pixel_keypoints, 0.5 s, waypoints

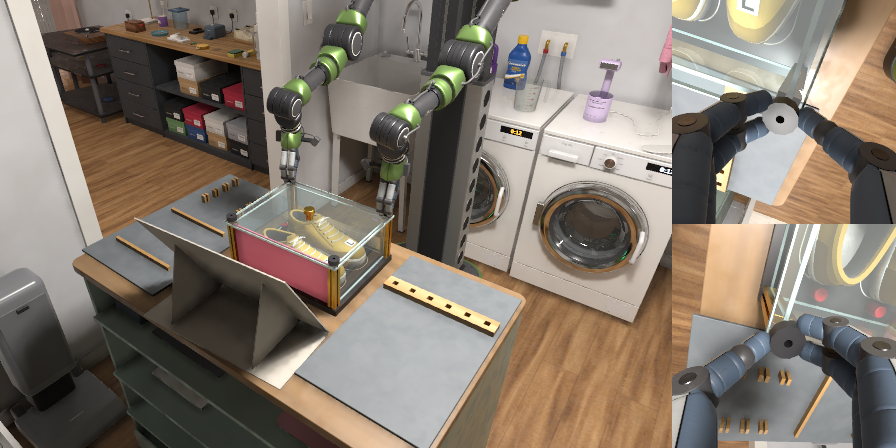R -131 -142 1515, -4 91 40, -20 39 -90, 19, tips 0 -18 145, 12 18 147, -12 18 146. L 138 -40 1361, -8 91 41, 39 -35 85, 18, tips 0 18 145, 12 -17 147, -12 -18 146. Base. Camera 1748, 0 -83 -55

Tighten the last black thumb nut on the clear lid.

R461371489460428489451427508t500508498i500494498m500496499 L562418486556478488547476509t500490496i500508497m500505498 B501500500
